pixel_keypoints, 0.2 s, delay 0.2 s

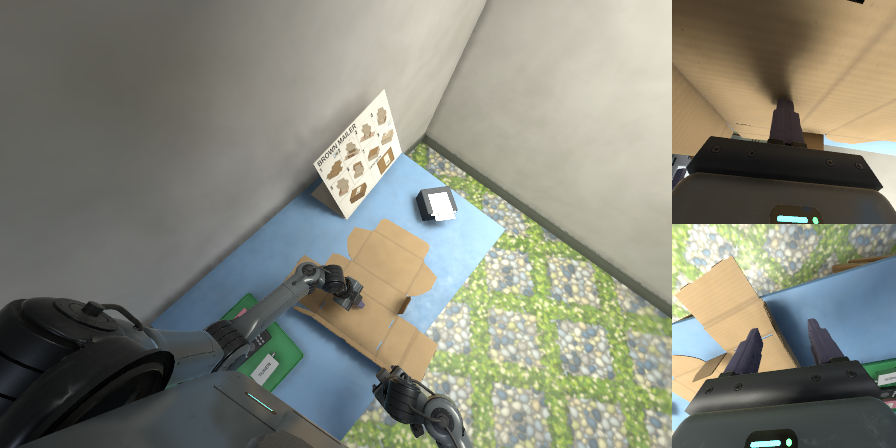R 147 455 746, 1 37 93, -76 61 -23, 64. L 84 285 914, 46 57 68, 56 -78 28, 0. Base. Camera 1776, 0 -36 -93

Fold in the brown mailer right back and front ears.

R549766545549730542535770535 L506599511522614513518625510 B500500500
